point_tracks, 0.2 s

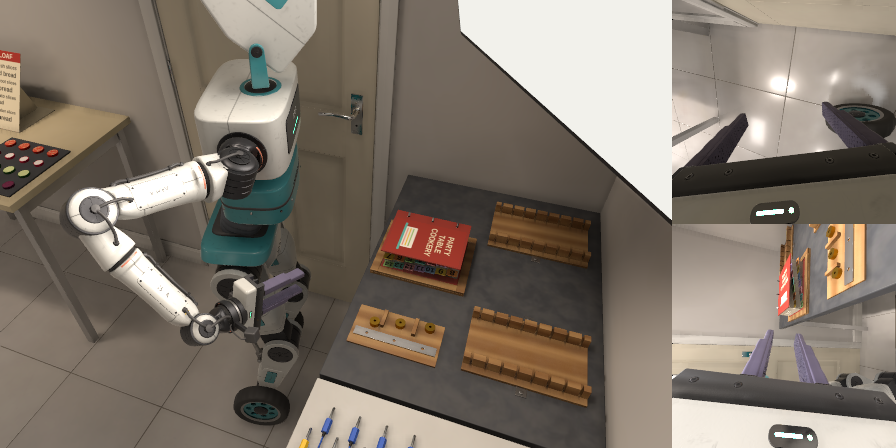R -93 135 1169, 69 -29 67, -15 84 52, 36. L -392 111 2086, -32 68 65, 94 28 18, 128. Base. Camera 1860, -2 -75 -67
0: (253.9, 301.4, 1.089)
1: (296.3, 271.6, 1.154)
2: (293.6, 290.4, 1.183)
10: (246.4, 230.4, 2.008)
11: (257.7, 254.7, 2.099)
12: (222.8, 245.0, 2.073)
base: (0.000, 0.000, 0.000)

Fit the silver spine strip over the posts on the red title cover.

0: (263.9, 300.5, 1.082)
1: (305.3, 272.5, 1.154)
2: (301.6, 292.1, 1.180)
10: (246.4, 230.4, 2.008)
11: (257.7, 254.7, 2.099)
12: (222.8, 245.1, 2.073)
